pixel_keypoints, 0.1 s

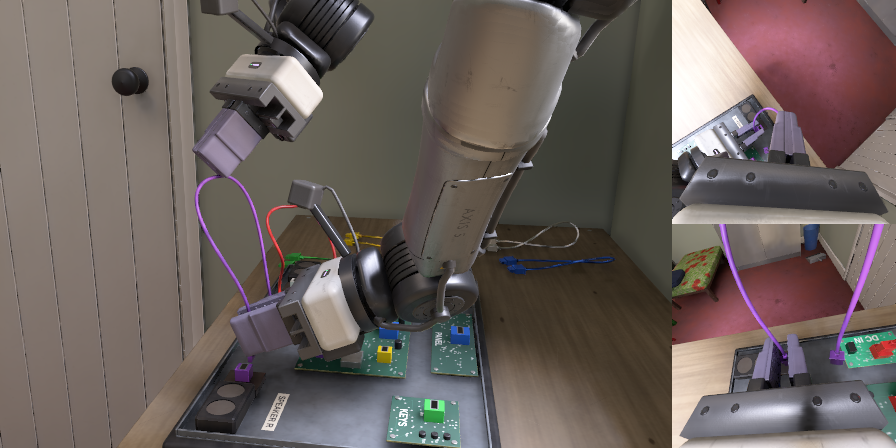R -77 98 607, -91 34 25, 16 -27 95, 13. L -110 -64 599, -58 79 -22, -60 -22 77, 0. Base. Camera 344, 1 -96 -27

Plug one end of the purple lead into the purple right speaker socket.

R527596502407661513414649492 L456255499374394503387399497
